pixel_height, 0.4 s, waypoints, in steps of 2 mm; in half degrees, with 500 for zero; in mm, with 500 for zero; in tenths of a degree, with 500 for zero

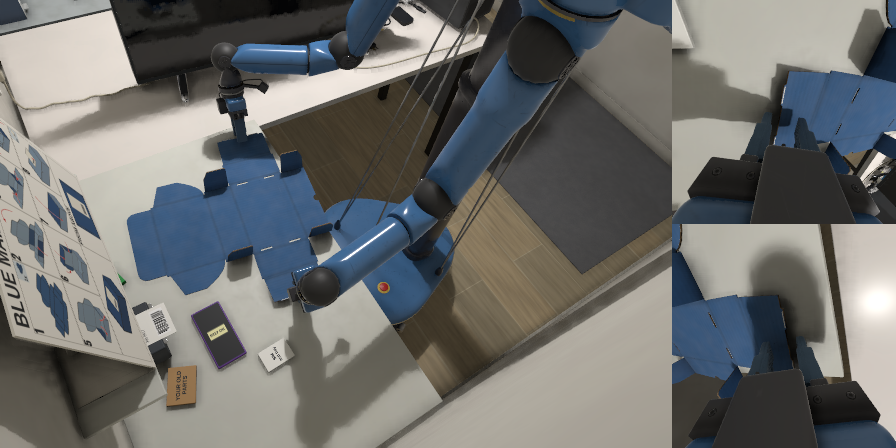R -166 1046 921, 14 93 -35, -35 37 86, 35. L 32 1047 440, -14 93 35, -35 -38 86, 35. Base. Camera 1877, 9 85 52, 99 -11 0

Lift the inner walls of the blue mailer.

R240137412493500497500 L299287412506500503500 B500500500
